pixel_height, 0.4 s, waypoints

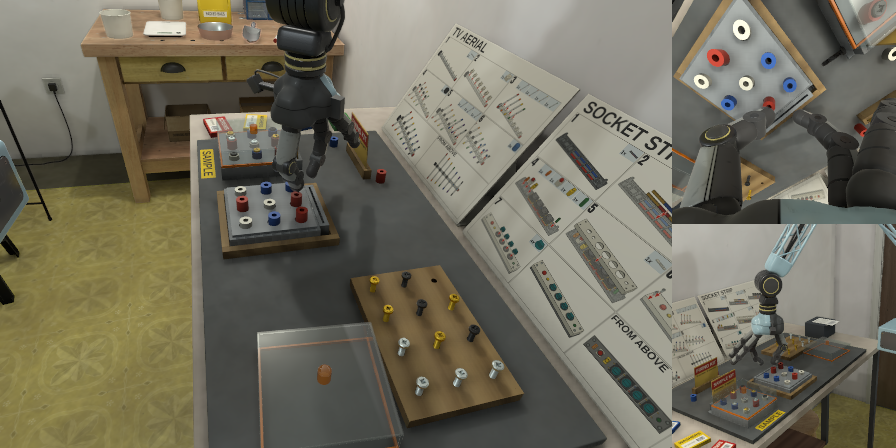R -25 381 628, 2 100 5, 50 -5 87, 23, tips 0 -24 176, 30 122 159, 0 22 178, -30 124 157. Camera 483, 5 61 79, 100 -7 0

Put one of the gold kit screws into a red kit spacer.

R376215105500500500499t500500500i500503497m500500500r500500500
